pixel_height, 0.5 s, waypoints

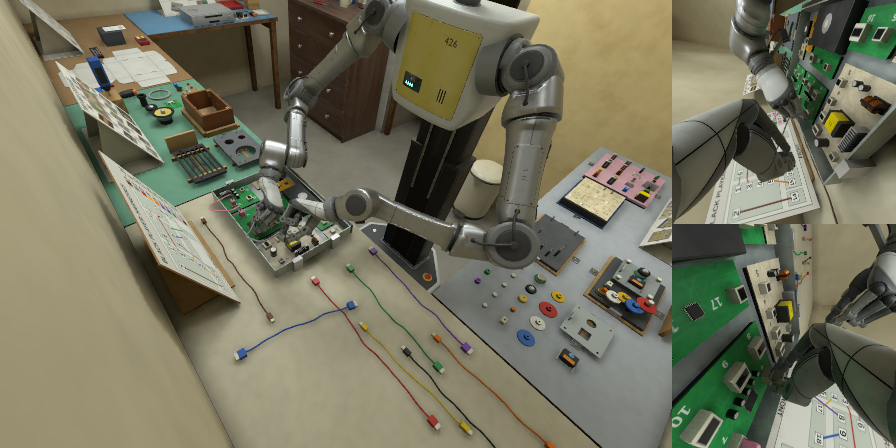R -190 719 622, -56 68 -47, 64 0 -77, 5, tips 16 35 134, 17 64 135, 7 48 69, -11 45 61. L -87 644 533, -60 70 -39, 63 11 -76, 2, tips 16 -36 133, 18 -60 135, 7 -49 67, -11 -46 60. Base. Camera 760, 5 74 67, 100 -7 0

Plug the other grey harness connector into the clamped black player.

R255222057500500500495t504538482i507464480m500500499r500502499 L286234116500500500498t496486495i504519492m500500499r500500500
